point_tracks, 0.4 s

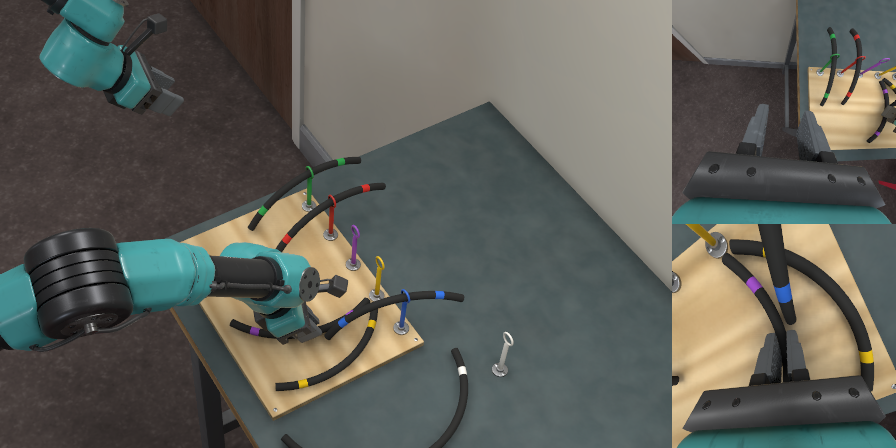R -46 167 1796, 43 50 75, 18 76 -62, 11. L -277 -211 1831, 63 25 74, 39 72 -57, 38. Camera 2328, 3 -64 -77
0: (270.7, 292.8, 1.706)
1: (304.4, 319.0, 1.806)
2: (307.6, 334.8, 1.787)
10: (108.5, 68.4, 1.742)
11: (171.0, 105.6, 1.814)
12: (160.1, 82.5, 1.847)

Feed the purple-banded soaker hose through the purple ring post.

0: (262.9, 273.3, 1.703)
1: (297.7, 303.4, 1.799)
2: (299.8, 313.6, 1.787)
10: (108.5, 68.4, 1.742)
11: (170.9, 105.6, 1.814)
12: (160.0, 82.5, 1.847)
